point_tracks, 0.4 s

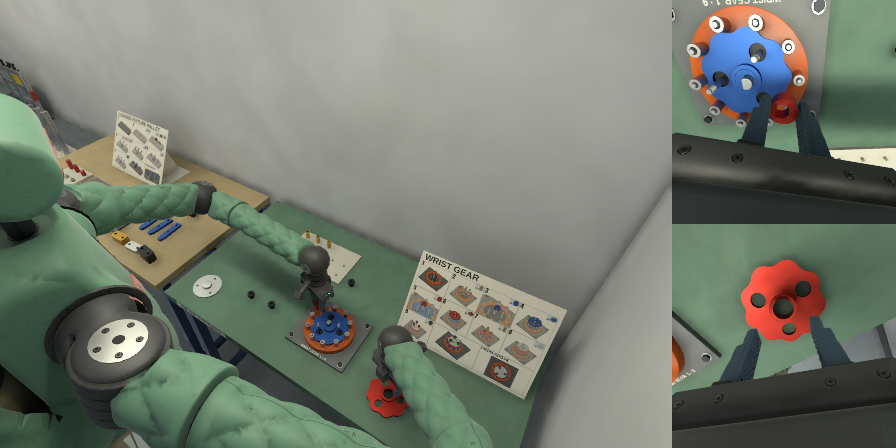R 151 448 1096, 2 74 67, 59 53 -61, 56. L -57 261 1275, 2 74 67, -65 -50 57, 29. Base. Camera 1159, -3 -74 -67
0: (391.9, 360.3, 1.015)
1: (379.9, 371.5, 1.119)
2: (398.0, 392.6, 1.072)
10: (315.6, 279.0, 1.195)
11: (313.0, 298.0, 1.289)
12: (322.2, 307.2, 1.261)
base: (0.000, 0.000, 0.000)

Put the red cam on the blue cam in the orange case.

0: (392.1, 360.4, 1.015)
1: (380.2, 371.6, 1.119)
2: (398.3, 392.7, 1.072)
10: (325.6, 293.5, 1.182)
11: (322.2, 313.7, 1.271)
12: (332.3, 319.0, 1.255)
